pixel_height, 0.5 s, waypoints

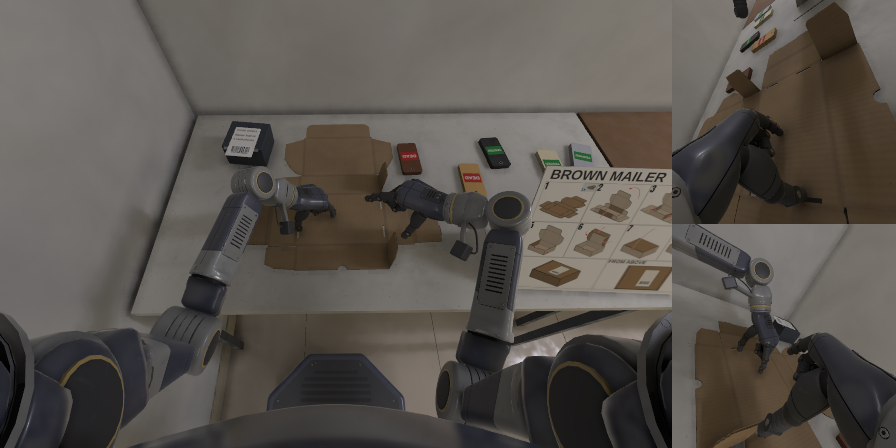R 114 551 348, -44 88 16, -71 -45 54, 72, tips 15 -12 123, 15 105 124, 6 43 75, -10 40 66, -21 39 60. L -52 667 407, 2 100 2, -91 3 -42, 55, tips 15 1 124, 15 -94 126, 6 -44 74, -10 -41 66, -21 -39 60. Base. Head 0 59. Camera 682, 0 86 51, 100 0 0

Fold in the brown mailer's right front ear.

R388211149500500499485t499510502i500489502m500500500r500500500l500500500 L315217035498498501483t501487490i501512489m500500500r500500499l500500500 B500500500 E504498
